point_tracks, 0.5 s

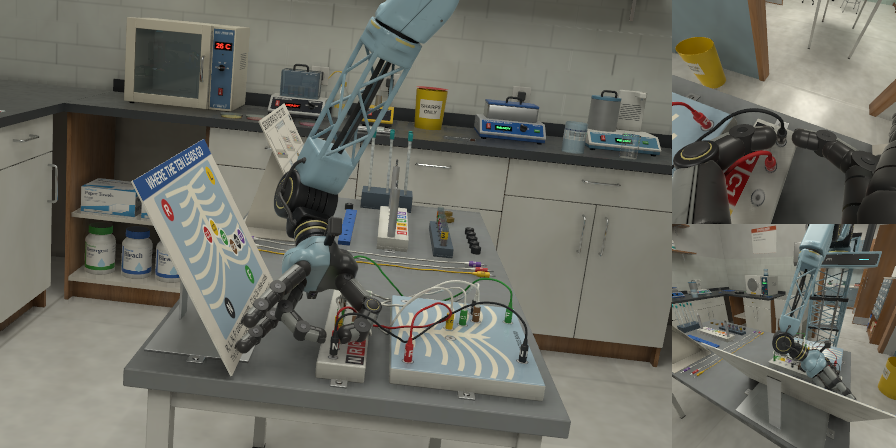R -4 165 1199, 16 74 -65, -96 -3 -28, 16, tips 0 -21 158, 30 124 157, 0 19 160, -30 124 158. Camera 1298, 9 -97 -24
0: (319.3, 272.6, 1.277)
1: (344.3, 337.9, 1.204)
2: (319.8, 338.1, 1.194)
3: (0.000, -0.021, 0.158)
4: (0.030, 0.124, 0.157)
5: (0.000, 0.019, 0.160)
6: (-0.030, 0.124, 0.158)

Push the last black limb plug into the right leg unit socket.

0: (322.0, 260.6, 1.263)
1: (346.1, 330.4, 1.199)
2: (321.8, 330.7, 1.189)
3: (0.000, -0.020, 0.158)
4: (0.030, 0.125, 0.157)
6: (-0.030, 0.124, 0.157)
